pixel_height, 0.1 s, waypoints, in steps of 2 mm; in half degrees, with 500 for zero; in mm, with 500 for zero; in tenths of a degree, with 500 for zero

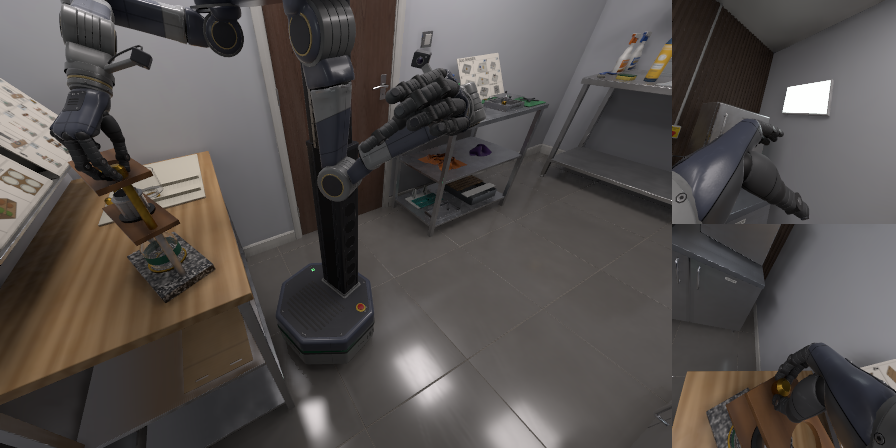R -431 207 452, 1 100 0, -10 0 -99, 17, tips 13 29 124, 24 61 126, 5 62 125, -10 42 56, -22 42 51. L 49 105 315, -85 26 -45, -18 67 72, 96, tips 15 12 123, 21 -106 124, 4 -106 125, -13 -107 122, -28 -104 102. Base. Camera 1385, -3 62 78, 100 5 0

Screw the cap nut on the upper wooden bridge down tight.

R117170588501566501486t504517495i498491497m500492496r500500501l500500500 L380126640501501500500 B500500500
